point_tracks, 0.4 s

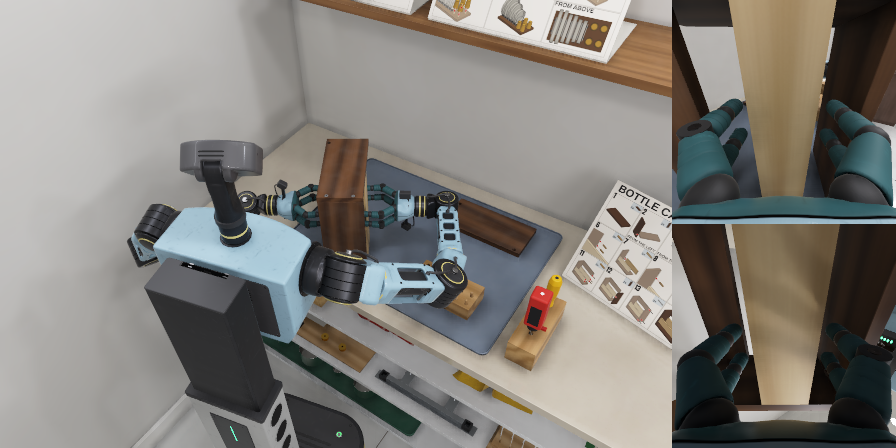R 86 -52 1628, -99 -2 12, -9 72 -69, 87, tips 19 -51 131, 19 52 131, -19 52 131, -19 -51 131. L -32 -51 1641, 99 2 -11, -9 71 -70, 87, tips 19 52 131, 19 -51 131, -19 -52 131, -19 51 131. Base. Camera 1291, -8 -70 -71
0: (408.5, 205.2, 1.614)
1: (366.5, 191.7, 1.665)
2: (364.3, 218.1, 1.591)
3: (0.019, -0.051, 0.131)
4: (0.019, 0.052, 0.131)
5: (-0.019, 0.052, 0.131)
6: (-0.019, -0.051, 0.131)
10: (282.1, 204.5, 1.655)
11: (321.7, 218.2, 1.604)
12: (325.7, 192.3, 1.678)
13: (0.019, 0.052, 0.131)
14: (0.019, -0.051, 0.131)
15: (-0.019, -0.052, 0.131)
16: (-0.019, 0.051, 0.131)
base: (0.000, 0.000, 0.000)

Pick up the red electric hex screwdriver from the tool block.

0: (410.1, 205.2, 1.613)
1: (368.0, 191.8, 1.663)
2: (365.9, 218.0, 1.590)
4: (0.019, 0.051, 0.131)
5: (-0.019, 0.051, 0.131)
6: (-0.019, -0.052, 0.131)
10: (281.6, 204.1, 1.655)
11: (321.2, 217.9, 1.604)
12: (325.2, 192.0, 1.678)
14: (0.019, -0.052, 0.131)
15: (-0.019, -0.051, 0.131)
16: (-0.019, 0.052, 0.131)
